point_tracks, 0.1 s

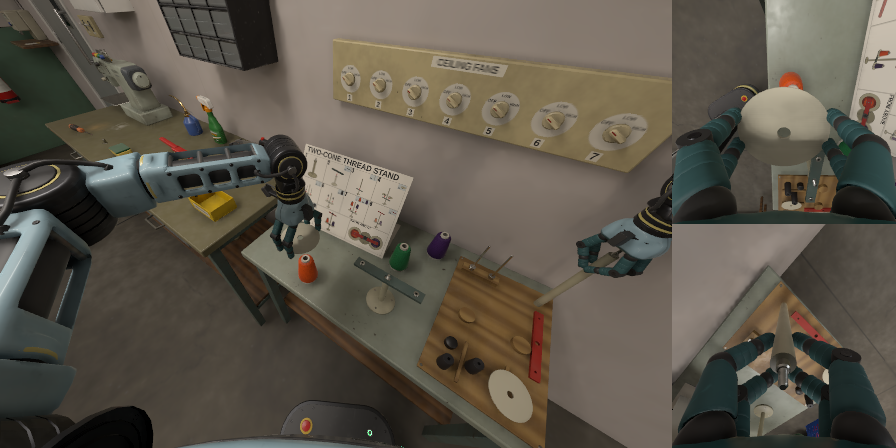R 601 97 523, 0 68 73, 17 72 -67, 13, tips 19 -15 130, 19 14 131, -19 6 127, -19 -6 127. L -93 31 569, 0 68 73, 57 -60 56, 85, tips 19 51 132, 19 -51 132, -19 -52 132, -19 51 132. Base. Camera 676, 0 -68 -74
0: (644.3, 230.7, 0.435)
1: (585.7, 258.4, 0.535)
2: (599.1, 270.5, 0.512)
3: (0.019, -0.015, 0.130)
4: (0.019, 0.014, 0.131)
5: (-0.019, 0.006, 0.127)
6: (-0.019, -0.006, 0.127)
10: (291.8, 199.7, 0.481)
11: (311.6, 222.9, 0.598)
12: (284.1, 249.3, 0.540)
13: (0.019, 0.051, 0.132)
14: (0.019, -0.051, 0.132)
15: (-0.019, -0.052, 0.132)
16: (-0.019, 0.051, 0.132)
base: (0.000, 0.000, 0.000)

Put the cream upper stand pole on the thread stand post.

0: (646.2, 229.5, 0.433)
1: (589.5, 259.9, 0.528)
2: (597.6, 267.2, 0.514)
3: (0.019, 0.002, 0.122)
4: (0.019, -0.013, 0.116)
5: (-0.019, -0.011, 0.117)
6: (-0.019, 0.012, 0.117)
10: (291.8, 199.7, 0.481)
11: (309.9, 224.5, 0.594)
12: (286.2, 247.2, 0.544)
13: (0.018, 0.036, 0.133)
14: (0.021, -0.030, 0.132)
15: (-0.017, -0.027, 0.132)
16: (-0.017, 0.028, 0.132)
